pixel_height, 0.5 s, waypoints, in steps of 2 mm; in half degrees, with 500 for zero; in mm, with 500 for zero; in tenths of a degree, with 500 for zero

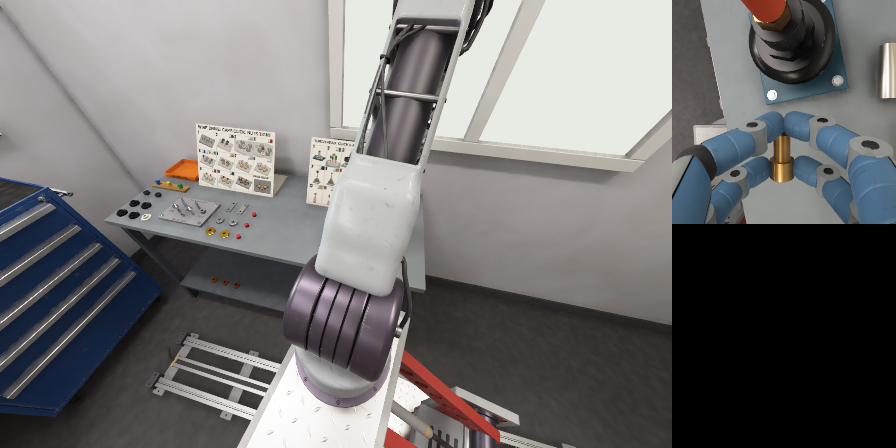R 118 570 554, -34 94 -8, 40 22 89, 0, tips 19 -6 146, 18 7 146, -18 13 147, -18 -17 147. Base. Camera 1518, 0 72 69, 100 0 0

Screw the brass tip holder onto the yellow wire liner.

R360208500521498567500t500502500i500497499m500494499r500507497 B500500500
